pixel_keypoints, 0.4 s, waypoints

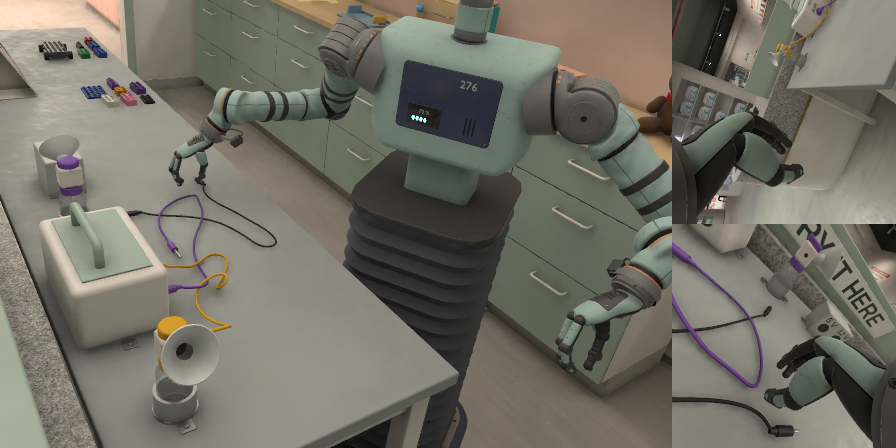R -342 -103 1427, -11 86 51, -95 6 -31, 29, tips 13 20 105, 18 64 106, 4 59 105. L 339 194 849, -17 97 19, 91 9 40, 26, tips 13 -20 104, 18 -58 105, 3 -59 105. Base. Camera 708, 11 -86 -51

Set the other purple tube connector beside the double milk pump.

R349309477359383477341384479t500500500i500496499m500500500 L761584500753705501726705499t500501500i500500500m500500500
